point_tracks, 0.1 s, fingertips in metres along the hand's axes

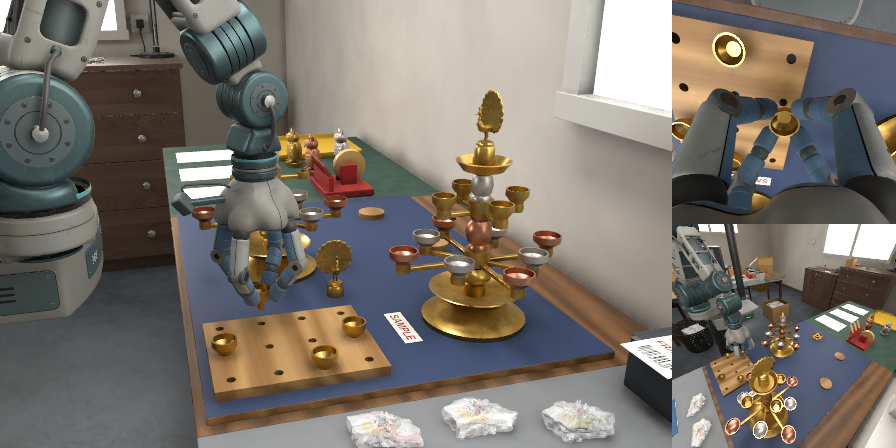R -105 88 898, 0 94 33, 34 -31 89, 27, tips 0 -23 157, 23 0 156, 0 23 157, -22 0 156. Base. Camera 460, 0 -94 -33
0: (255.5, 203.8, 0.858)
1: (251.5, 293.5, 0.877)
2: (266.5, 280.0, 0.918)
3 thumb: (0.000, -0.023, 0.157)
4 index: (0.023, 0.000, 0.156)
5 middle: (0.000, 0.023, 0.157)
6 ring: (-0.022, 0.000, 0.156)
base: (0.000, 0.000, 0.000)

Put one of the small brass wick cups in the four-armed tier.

0: (256.0, 166.6, 0.858)
1: (254.3, 255.2, 0.883)
2: (265.0, 247.2, 0.911)
3 thumb: (0.000, -0.018, 0.155)
4 index: (0.016, 0.000, 0.153)
5 middle: (0.000, 0.014, 0.154)
6 ring: (-0.015, 0.000, 0.153)
